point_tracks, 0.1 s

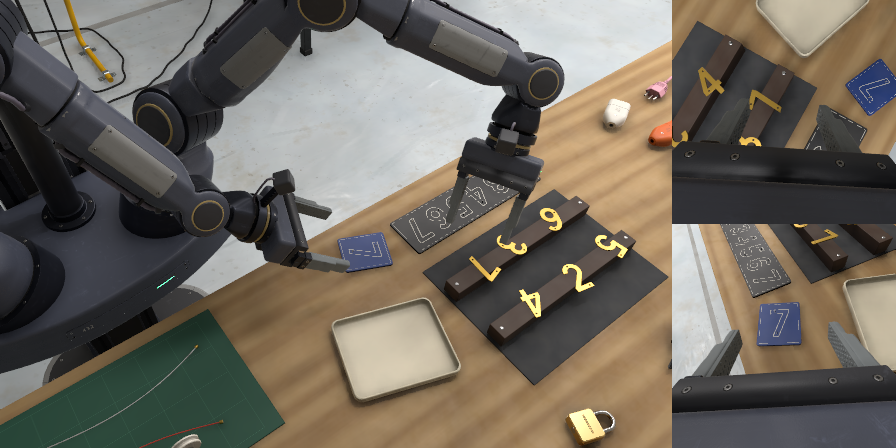R -8 22 910, 78 21 59, 26 75 -60, 96. L 217 1 894, -25 91 35, -87 -36 32, 75. Camera 784, 1 -64 -77
0: (264.1, 220.9, 0.839)
1: (320.9, 209.5, 0.945)
2: (339.9, 267.2, 0.875)
10: (505.0, 148.9, 0.853)
11: (448.4, 212.6, 0.910)
12: (507.7, 235.2, 0.879)

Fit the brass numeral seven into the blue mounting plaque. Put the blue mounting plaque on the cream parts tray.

0: (277.2, 218.2, 0.860)
1: (331.8, 210.6, 0.967)
2: (348.6, 267.0, 0.895)
10: (515.6, 167.5, 0.845)
11: (456.8, 225.0, 0.915)
12: (513.6, 252.5, 0.880)
